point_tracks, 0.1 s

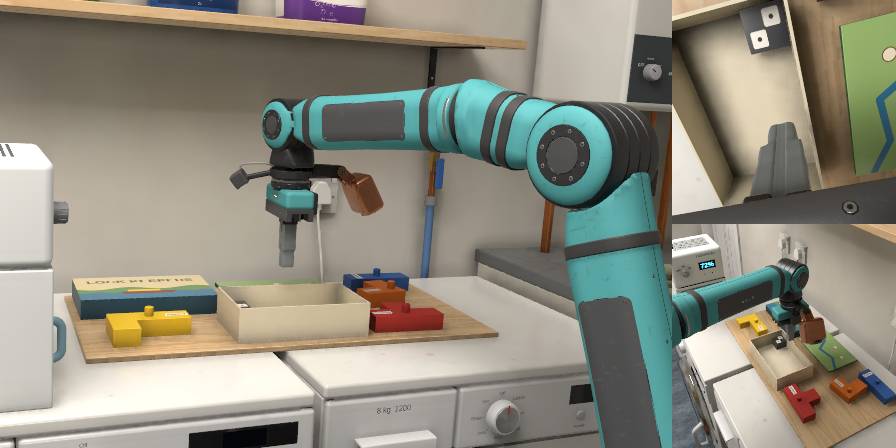R -83 59 1440, -6 98 17, -37 -18 91, 0. Base. Camera 428, 6 -98 -17
0: (289.1, 186.9, 1.420)
1: (287.3, 259.7, 1.431)
2: (283.4, 257.0, 1.450)
base: (0.000, 0.000, 0.000)

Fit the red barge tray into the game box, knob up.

0: (292.7, 187.4, 1.420)
1: (291.4, 260.4, 1.430)
2: (286.7, 257.2, 1.451)
